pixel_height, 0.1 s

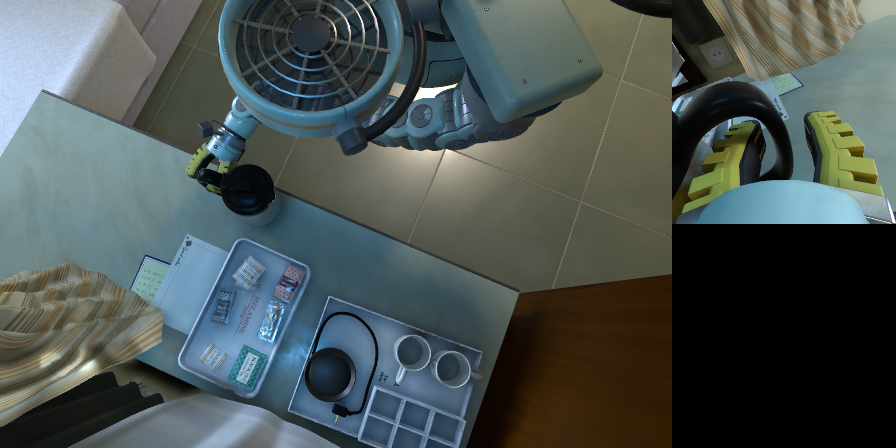R -290 970 299, -56 27 -78, -79 11 61, 38. Camera 1074, 0 98 20, 100 0 0

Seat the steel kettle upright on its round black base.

R204179104500500500472
